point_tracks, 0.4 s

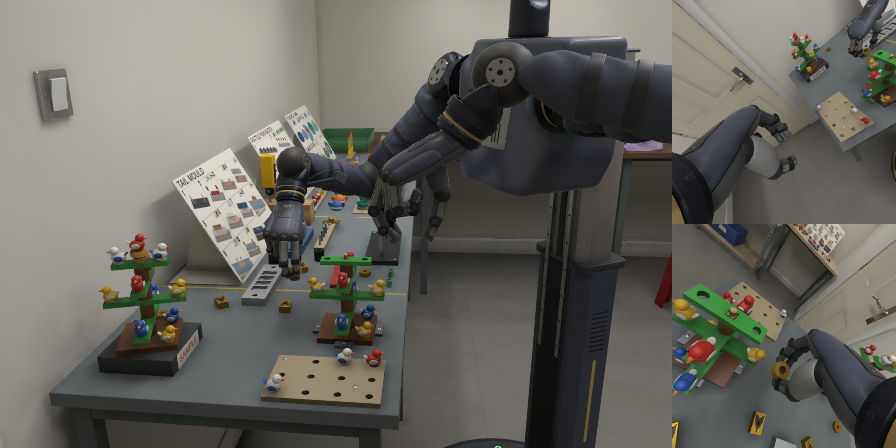R -84 91 1162, 3 95 30, -16 31 -94, 21, tips 15 30 124, 24 65 125, 5 65 125, -10 42 56, -22 41 51. L 99 8 745, 4 95 32, 98 2 -18, 28, tips 15 -25 124, 23 -68 126, 6 -69 126, -10 -40 66, -21 -39 59. Base. Camera 1374, -3 -95 -31
0: (290.3, 211.4, 1.126)
1: (295.7, 264.2, 1.181)
2: (291.3, 271.7, 1.143)
3: (0.015, 0.030, 0.124)
4: (0.024, 0.065, 0.125)
5: (0.005, 0.065, 0.125)
6: (-0.010, 0.042, 0.056)
7: (-0.022, 0.041, 0.051)
10: (411.3, 137.7, 0.707)
11: (429.3, 229.6, 0.741)
12: (392.3, 228.7, 0.750)
13: (0.015, -0.025, 0.124)
14: (0.023, -0.068, 0.126)
15: (0.006, -0.069, 0.126)
16: (-0.010, -0.040, 0.066)
17: (-0.021, -0.039, 0.059)
base: (0.000, 0.000, 0.000)

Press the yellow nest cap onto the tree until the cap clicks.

0: (321.6, 179.0, 1.125)
1: (325.3, 234.6, 1.173)
2: (323.1, 238.6, 1.149)
3: (0.017, 0.061, 0.111)
4: (0.022, 0.049, 0.119)
5: (0.005, 0.050, 0.119)
6: (-0.010, 0.043, 0.056)
7: (-0.021, 0.041, 0.051)
10: (411.6, 137.5, 0.708)
11: (429.6, 229.3, 0.741)
12: (392.5, 228.5, 0.750)
17: (-0.021, -0.040, 0.059)
